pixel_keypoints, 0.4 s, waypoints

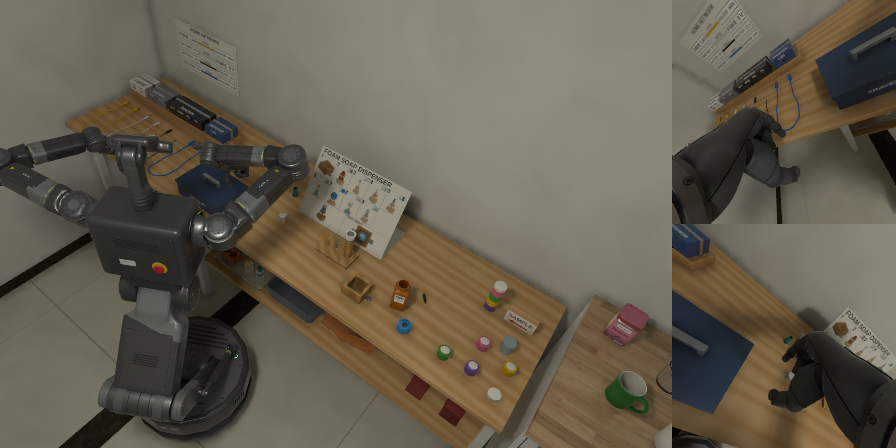R -384 -171 1878, -4 68 73, 63 -55 55, 32, tips 15 14 124, 15 79 126, 6 43 74, -10 40 66, -22 39 59. L -820 -230 1935, -7 68 73, -39 65 -65, 34, tips 15 -13 125, 15 -81 125, 6 -44 74, -10 -41 66, -21 -39 60. Base. Camera 1482, 8 -68 -72

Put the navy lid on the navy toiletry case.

R401398493398442491410430494t500499500i500500500m500500500r500500500l500500500 L287376500291417502298408498t500500500i500500500m500500499r500500500l500500500 B500500500
